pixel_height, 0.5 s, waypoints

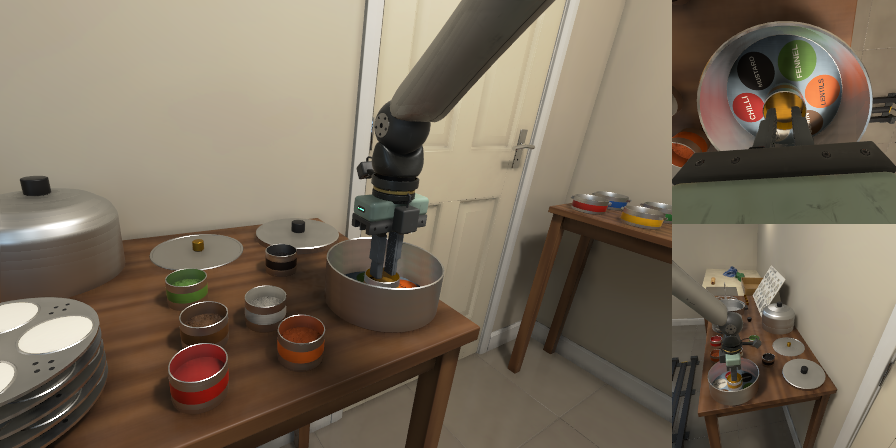R 95 248 500, 0 100 0, 86 0 51, 19. Camera 306, 2 33 94, 100 -7 0

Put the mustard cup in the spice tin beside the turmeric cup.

R338230104499494500500
